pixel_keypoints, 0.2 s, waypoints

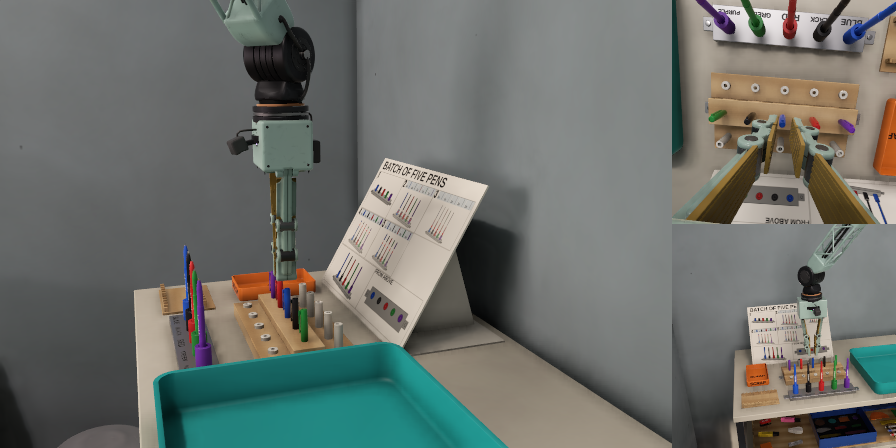R -86 67 1087, 1 98 20, -25 -20 95, 19. Camera 1223, -1 -98 -21

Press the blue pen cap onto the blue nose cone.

R447457498452567499446558499
